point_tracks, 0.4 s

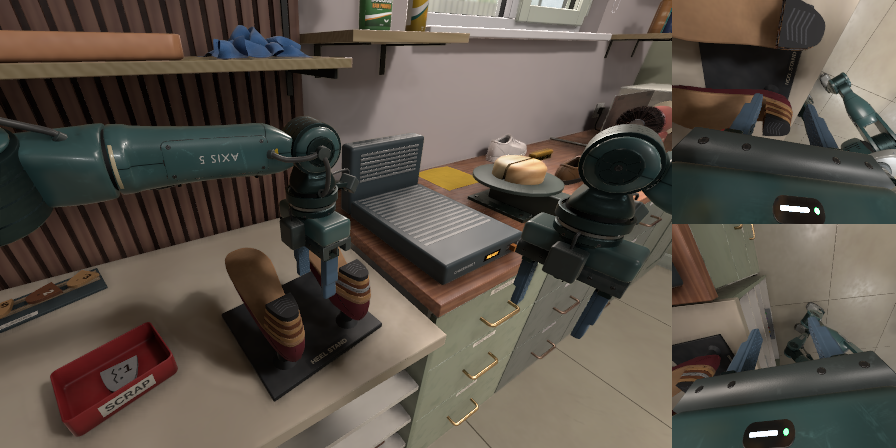R 286 116 409, -1 87 49, 61 39 -69, 65. L -33 84 477, 0 87 49, 62 39 -68, 58. Base. Head 0 30. Camera 1316, 0 -87 -50
0: (583.4, 232.8, 0.350)
1: (514.9, 291.5, 0.438)
2: (584.0, 328.7, 0.380)
10: (311.6, 208.1, 0.418)
11: (329.5, 289.9, 0.450)
12: (300.7, 264.6, 0.503)
base: (0.000, 0.000, 0.000)
head: (0.001, 0.524)

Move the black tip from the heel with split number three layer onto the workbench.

10: (355.0, 195.3, 0.460)
11: (368.5, 270.5, 0.494)
12: (338.2, 248.9, 0.547)
